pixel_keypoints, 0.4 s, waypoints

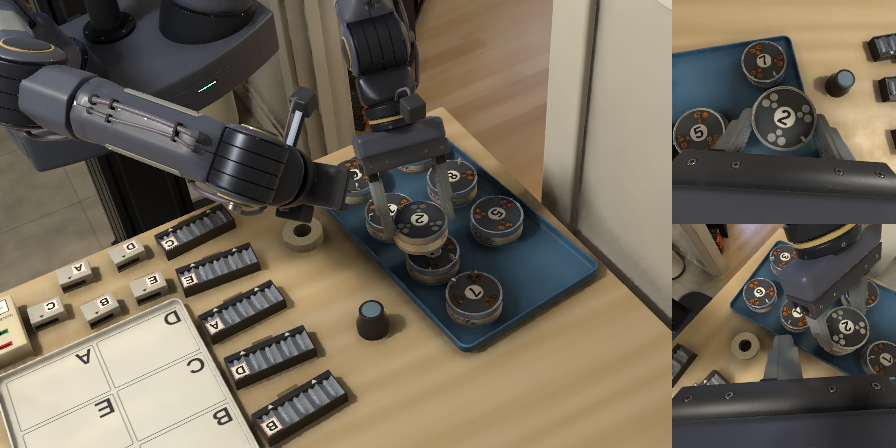R -4 -40 1180, 38 9 92, 90 18 -39, 0. L 104 -7 1213, 25 95 17, -96 27 -12, 69. Camera 1749, -11 -70 -71

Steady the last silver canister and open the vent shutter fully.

R448433508474445509492450509 L518350511494492517557485503
